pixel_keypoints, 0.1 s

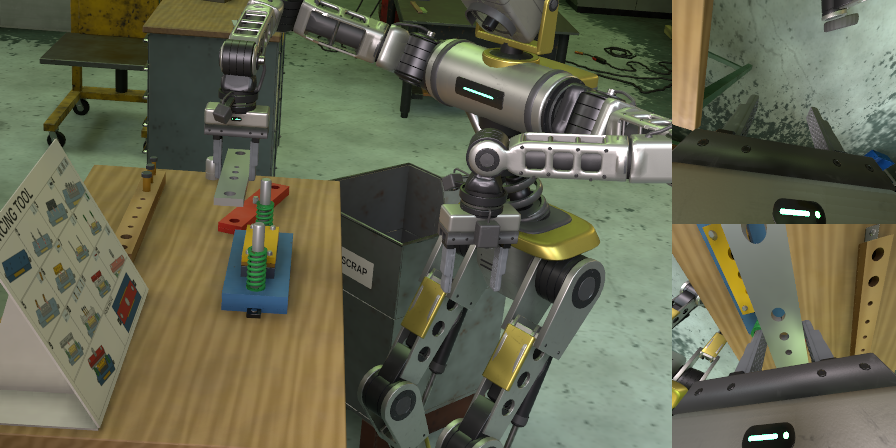R -181 -94 1921, -7 92 39, -100 -7 -2, 50. L 205 89 1627, -8 92 38, 97 -1 23, 68. Base. Camera 833, 7 -92 -38

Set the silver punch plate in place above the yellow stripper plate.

R418310475431411475397407475 L644477500660584500606587500 B500500500
